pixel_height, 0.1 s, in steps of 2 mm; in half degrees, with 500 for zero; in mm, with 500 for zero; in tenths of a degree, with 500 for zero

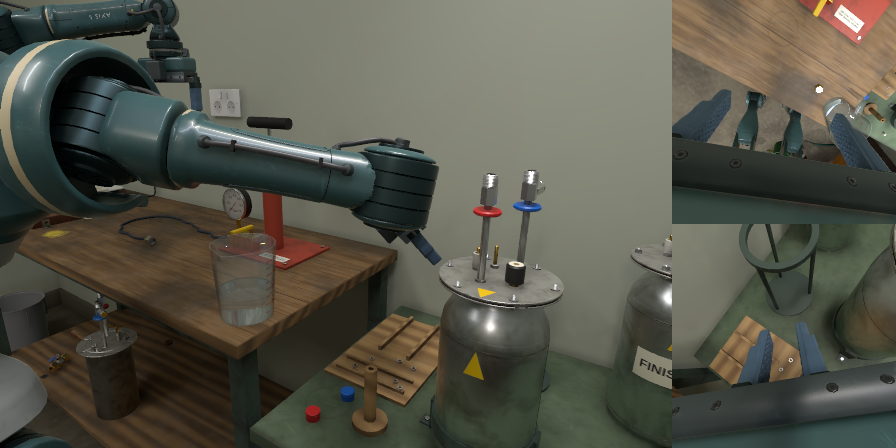R 178 297 786, 65 76 9, 16 -2 -99, 27. L -347 56 962, 0 100 0, 95 0 -32, 110. Base. Camera 1231, 0 29 96, 100 0 0

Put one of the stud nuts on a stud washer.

R420268451500481500503 L172118587
